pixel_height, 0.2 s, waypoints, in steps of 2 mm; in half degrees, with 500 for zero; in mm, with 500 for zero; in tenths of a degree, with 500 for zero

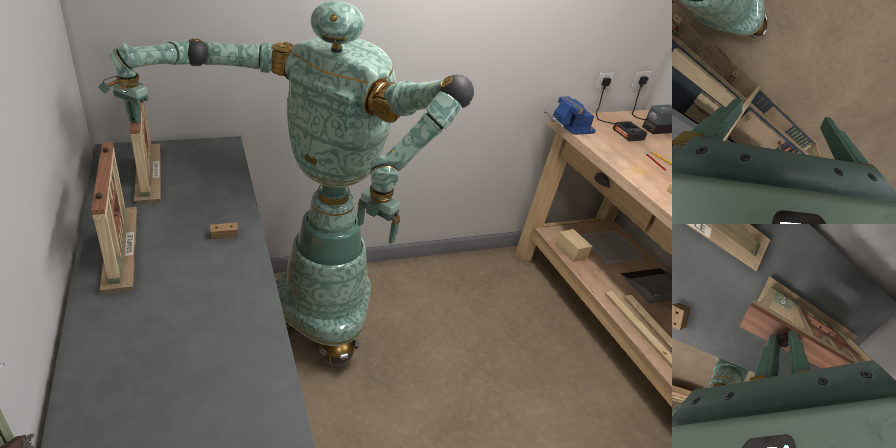R -620 882 1717, 0 100 1, -86 0 51, 14. L 193 1013 1341, 0 100 0, 75 0 -66, 110. Base. Camera 2021, 4 60 80, 100 -7 0

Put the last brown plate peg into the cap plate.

R134118569500500500514 L375229504 B500500500
